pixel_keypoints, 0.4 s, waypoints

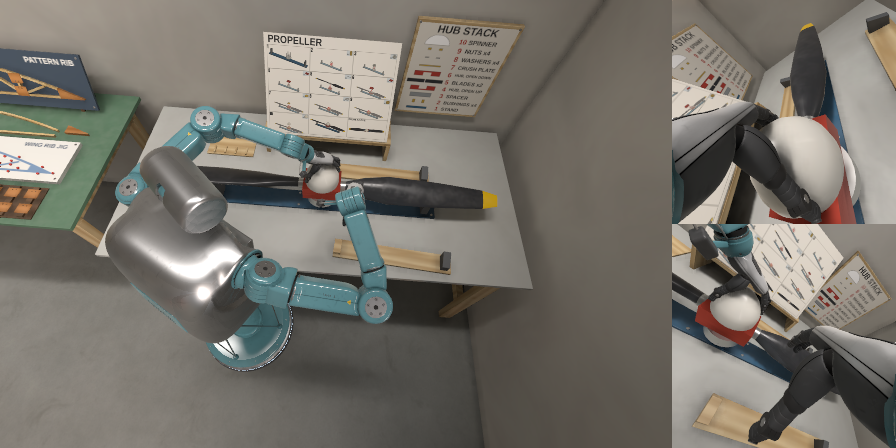R 50 -60 1063, -4 47 88, 31 -83 46, 96, tips 15 -22 118, 21 115 118, 4 117 120. L -47 -193 1236, -2 47 88, -89 39 -22, 96, tips 15 25 117, 21 -108 122, 4 -109 123. Base. Camera 1199, 4 -47 -88

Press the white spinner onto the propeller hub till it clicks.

R518442501510493501519452501t500500500 L486396505474434504500418505t501466508i499522504m500511501 B500500500
